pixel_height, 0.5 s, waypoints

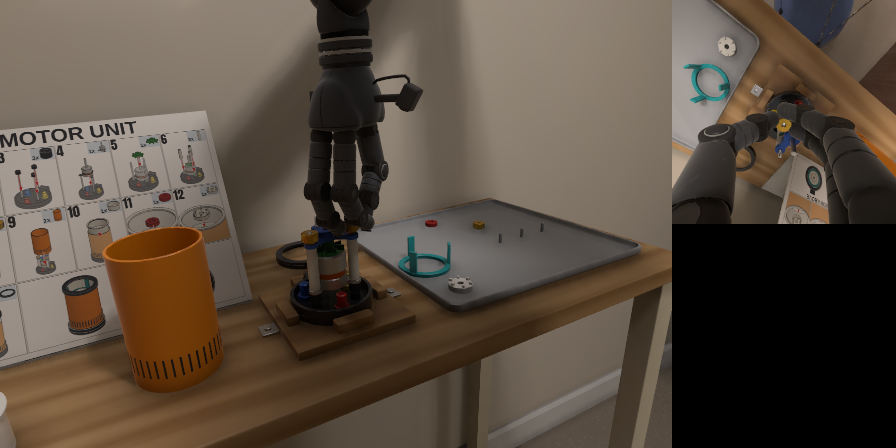R 13 171 519, 0 100 0, -55 0 -84, 4, tips 0 -18 175, 15 0 173, -15 17 178. Base. Camera 307, -2 32 95, 100 7 0

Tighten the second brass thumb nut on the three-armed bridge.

R355216136500454500505t500498500i500501499m500503500 B500500500
